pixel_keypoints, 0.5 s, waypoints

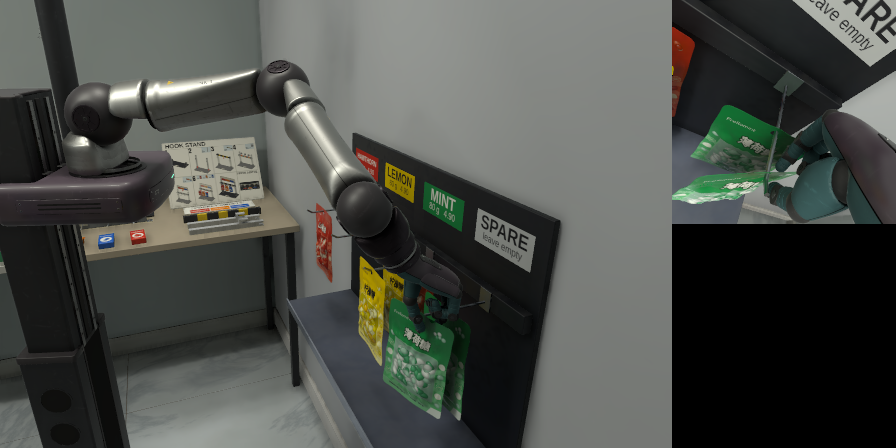R 149 160 769, 1 93 36, 98 -7 17, 4, tips 15 33 124, 16 61 126, 6 44 74, -10 40 66, -21 39 60. Camera 1522, 0 -93 -36

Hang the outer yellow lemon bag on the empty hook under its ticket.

R584506471582613478599606480t500497500i500503500m500500499r500500500l500500500
